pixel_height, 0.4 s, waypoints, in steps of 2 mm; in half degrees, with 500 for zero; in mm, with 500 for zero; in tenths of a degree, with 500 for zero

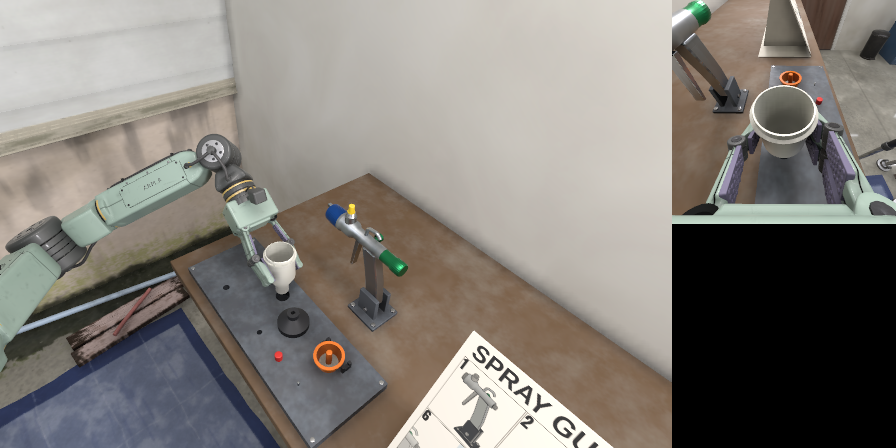R -76 545 480, 52 57 -64, -78 0 -63, 53. Base. Camera 1466, 3 67 74, 100 -5 0

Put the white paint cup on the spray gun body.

R287251479501499500495 B501501500
